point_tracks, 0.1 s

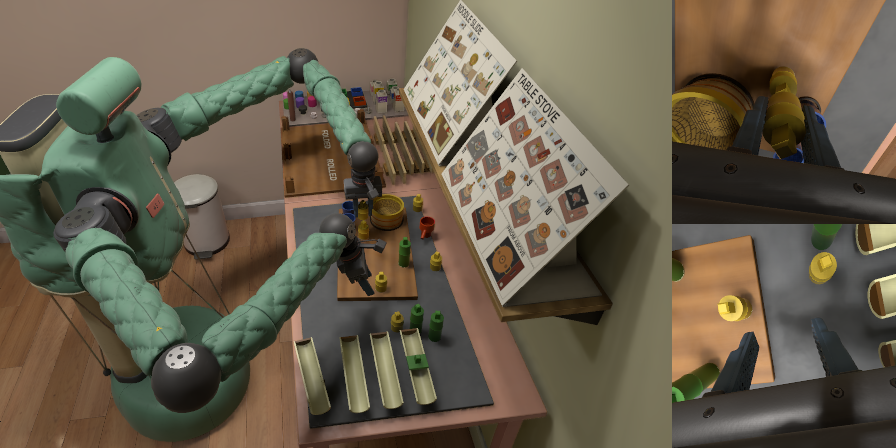R 87 157 1360, 40 67 63, 6 66 -75, 54. L 85 -37 1590, 4 75 66, -100 9 -4, 32. Camera 1155, -4 -75 -66
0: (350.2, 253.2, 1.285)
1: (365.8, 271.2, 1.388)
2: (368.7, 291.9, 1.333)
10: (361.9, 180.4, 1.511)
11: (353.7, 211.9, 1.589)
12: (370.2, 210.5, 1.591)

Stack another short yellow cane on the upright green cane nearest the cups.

0: (361.1, 263.2, 1.283)
1: (378.4, 282.6, 1.379)
2: (377.2, 303.9, 1.324)
10: (362.7, 182.2, 1.510)
11: (356.0, 213.6, 1.588)
12: (369.5, 212.5, 1.590)
